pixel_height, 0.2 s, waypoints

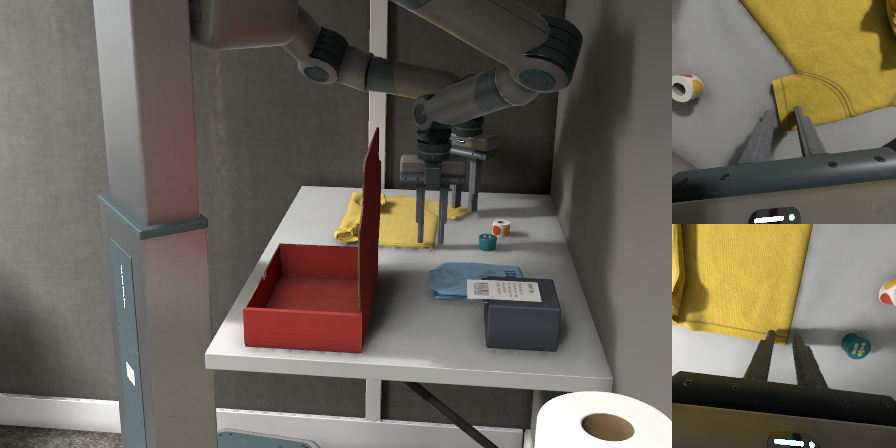R 193 610 1665, 0 100 0, 99 0 -12, 29. L 292 611 1878, 0 100 0, -75 0 66, 33. Base. Camera 634, 0 33 94, 100 0 0

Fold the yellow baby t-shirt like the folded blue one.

R430235023 L463203023500500500500 B500500500
